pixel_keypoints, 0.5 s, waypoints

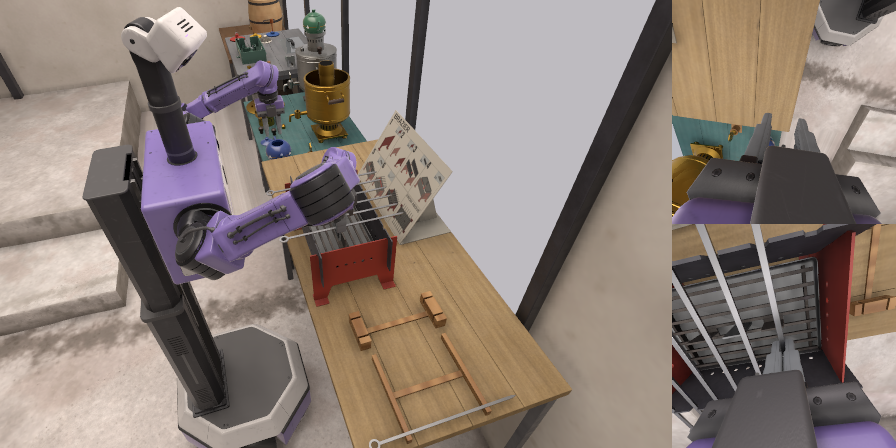R 12 7 1175, 3 74 67, 28 63 -72, 6. L -230 -341 1513, 3 74 67, -96 21 -19, 35. Base. Camera 991, -3 -74 -67

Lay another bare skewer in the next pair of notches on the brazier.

R502452501501496505505509496 L432314500 B500500500
